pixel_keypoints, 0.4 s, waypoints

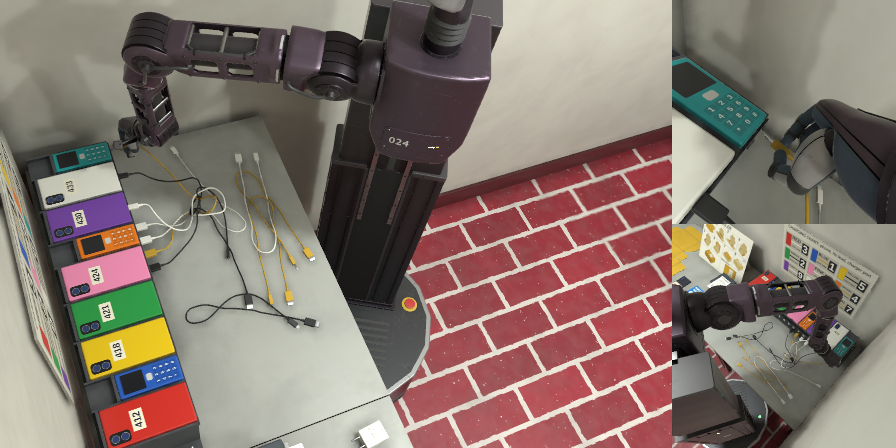R -467 -166 1643, -32 58 75, -46 -79 41, 0, tips 16 30 90, 16 46 92, 6 38 52, -9 36 47, -18 35 43. Base. Camera 1450, 12 -52 -84

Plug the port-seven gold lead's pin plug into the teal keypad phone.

R295332501292394501288384501t501506497i501494497m500500500r500500500l501499501 B500500500
